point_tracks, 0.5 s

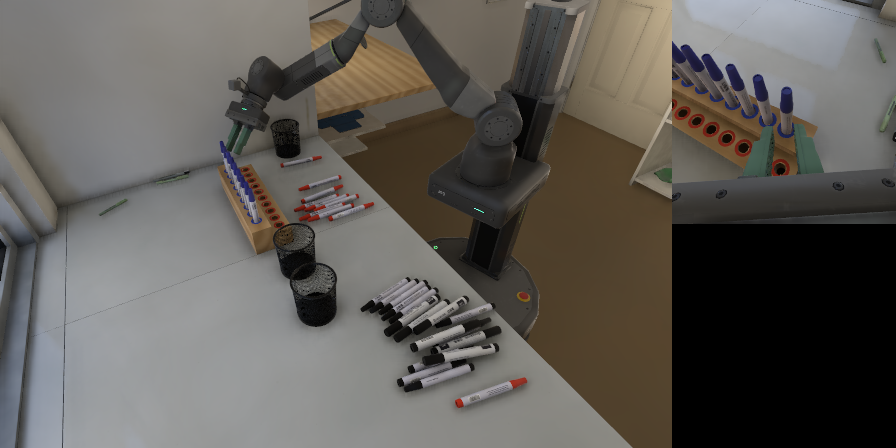R -281 -208 1112, -39 92 -2, -85 -35 39, 20. Base. Camera 1503, -4 -76 -65
0: (250.1, 107.4, 1.114)
1: (238.4, 149.4, 1.104)
2: (227.4, 145.2, 1.119)
base: (0.000, 0.000, 0.000)

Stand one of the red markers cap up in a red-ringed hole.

0: (266.0, 102.8, 1.129)
1: (254.1, 144.7, 1.125)
2: (238.9, 137.2, 1.128)
